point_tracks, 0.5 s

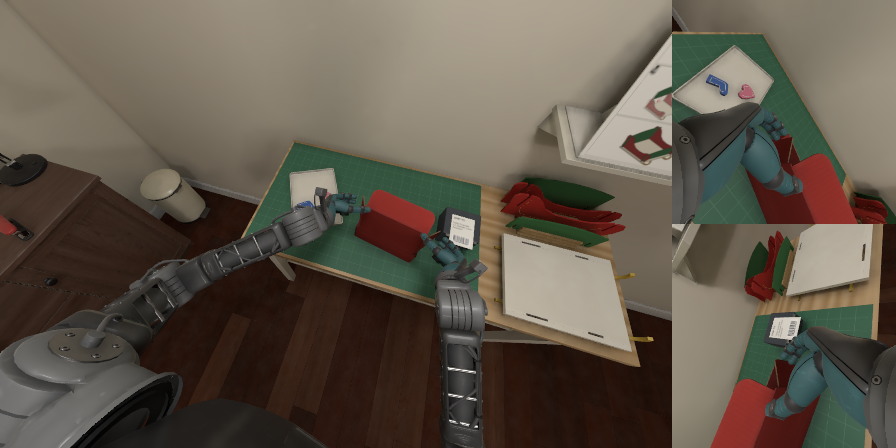R 268 45 606, -28 -65 71, 82 22 52, 72, tips 15 4 125, 24 90 126, 6 90 125, -10 40 66. L 67 -58 655, 92 -4 39, 37 41 -83, 71, tips 15 -3 124, 24 -90 126, 7 -90 125, -10 -40 66. Base. Camera 770, 0 -44 -90
0: (464.6, 275.8, 0.520)
1: (423.6, 236.4, 0.582)
2: (443.8, 242.5, 0.629)
3: (0.015, 0.004, 0.125)
4: (0.024, 0.090, 0.126)
5: (0.006, 0.090, 0.125)
6: (-0.010, 0.040, 0.066)
10: (318.9, 203.3, 0.608)
11: (365.4, 208.8, 0.617)
12: (351.0, 198.1, 0.693)
13: (0.015, -0.003, 0.124)
14: (0.024, -0.090, 0.126)
15: (0.007, -0.090, 0.125)
16: (-0.010, -0.040, 0.066)
base: (0.000, 0.000, 0.000)

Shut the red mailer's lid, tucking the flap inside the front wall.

0: (461.2, 272.3, 0.522)
1: (422.9, 232.1, 0.586)
2: (442.8, 241.1, 0.633)
3: (0.015, 0.003, 0.125)
6: (-0.010, 0.040, 0.067)
10: (322.4, 203.8, 0.603)
11: (368.8, 206.7, 0.618)
12: (352.4, 198.0, 0.693)
13: (0.015, -0.004, 0.124)
14: (0.023, -0.089, 0.125)
